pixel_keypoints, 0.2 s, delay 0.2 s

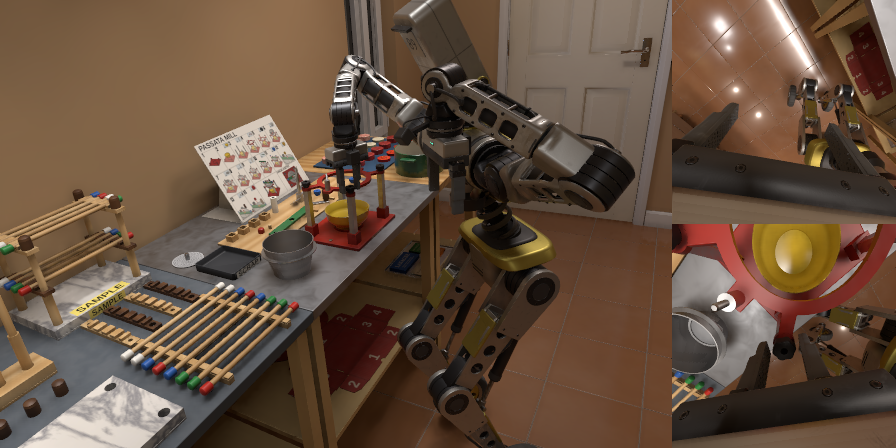R 39 -104 1437, 10 90 43, 86 -30 42, 37. L 206 -54 967, 10 90 43, -18 -41 90, 110. Base. Camera 709, -10 -90 -43

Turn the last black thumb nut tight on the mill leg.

R509382500504449496521439504 L607364500 B500500500
